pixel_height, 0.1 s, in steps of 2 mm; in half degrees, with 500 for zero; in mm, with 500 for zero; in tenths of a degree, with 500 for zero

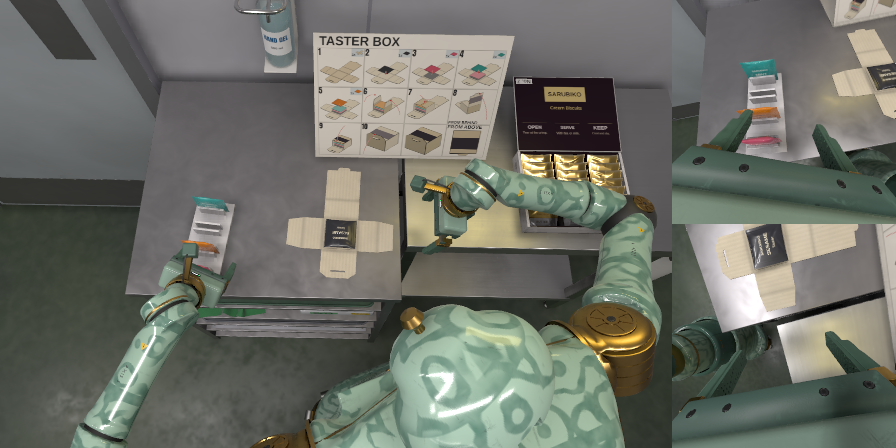R 196 973 371, -26 97 2, 6 0 100, 110. L -259 967 289, 8 74 67, 91 23 -35, 85. Base. Camera 1934, 0 93 36, 100 0 0

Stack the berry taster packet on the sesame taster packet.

R428222480 L193263482497480482500 B500500500
